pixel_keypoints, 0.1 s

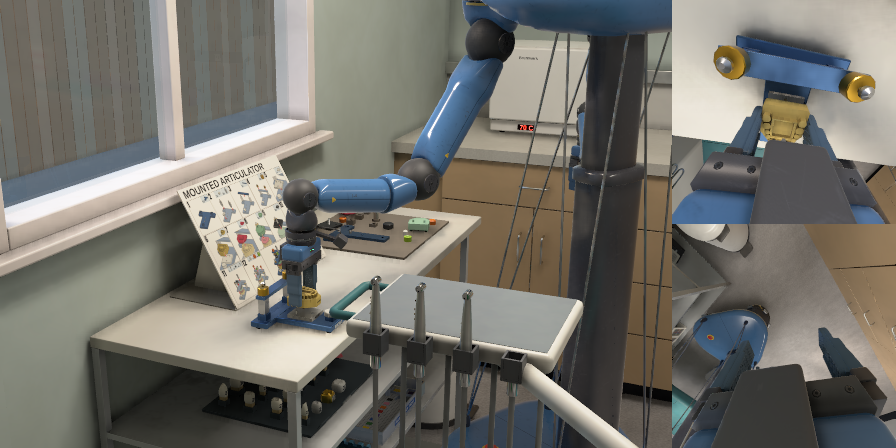R 777 -126 2739, 1 96 29, 82 -17 55, 94. L -73 155 1908, 1 96 29, 42 -27 86, 58. Base. Camera 1563, -1 -96 -29

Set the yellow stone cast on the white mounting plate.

R748383500 L465527500473597499459613502 B500500500
